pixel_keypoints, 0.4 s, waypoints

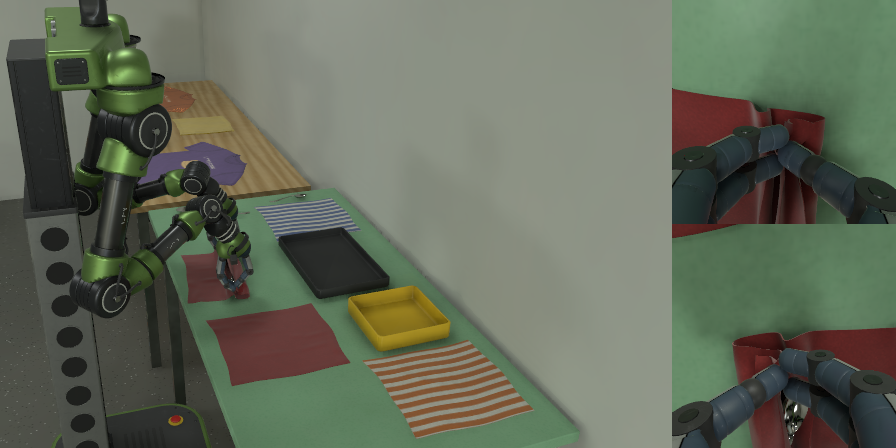R -273 162 1932, -3 91 42, -97 7 -23, 0, tips 0 -6 143, 12 5 145, -12 6 145. L -334 65 2134, -3 90 43, 96 -9 27, 0, tips 0 5 142, 12 -6 144, -12 -7 145. Base. Camera 1014, 3 -90 -43

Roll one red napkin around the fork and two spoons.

R397529500t500510496i500493497m500492496 L386476500t500492496i500506497m500507496 B500500500
